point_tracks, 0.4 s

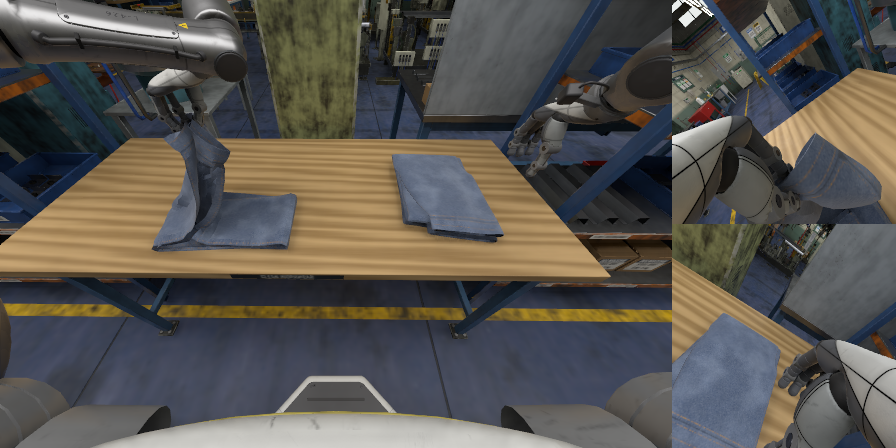R 407 -140 486, 0 66 75, 18 -74 65, 63, tips 12 11 134, 25 91 136, 6 90 136, -11 91 132. L -343 -226 527, -14 65 75, 99 9 11, 4, tips 16 -35 135, 25 -55 136, 7 -56 137, -11 -52 132. Base. Head 0 49. Camera 525, 0 -66 -75
0: (565.0, 99.3, 0.396)
1: (529.8, 169.9, 0.459)
2: (515.8, 148.5, 0.513)
3: (0.012, 0.011, 0.134)
4: (0.025, 0.091, 0.136)
5: (0.006, 0.090, 0.136)
6: (-0.011, 0.091, 0.132)
10: (167.9, 67.3, 0.437)
11: (194.4, 127.6, 0.528)
12: (183.5, 126.2, 0.525)
13: (0.016, -0.035, 0.135)
14: (0.025, -0.055, 0.136)
15: (0.007, -0.056, 0.137)
16: (-0.011, -0.052, 0.132)
base: (0.000, 0.000, 0.000)
head: (-0.001, 0.849)

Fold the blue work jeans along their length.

0: (565.1, 99.3, 0.396)
1: (529.9, 170.0, 0.459)
2: (515.9, 148.5, 0.513)
4: (0.025, 0.090, 0.136)
6: (-0.011, 0.092, 0.131)
10: (167.6, 66.8, 0.437)
11: (193.4, 127.2, 0.527)
12: (184.4, 126.0, 0.525)
13: (0.018, -0.053, 0.129)
14: (0.023, -0.045, 0.132)
15: (0.006, -0.049, 0.133)
16: (-0.011, -0.052, 0.131)
head: (-0.002, 0.849)
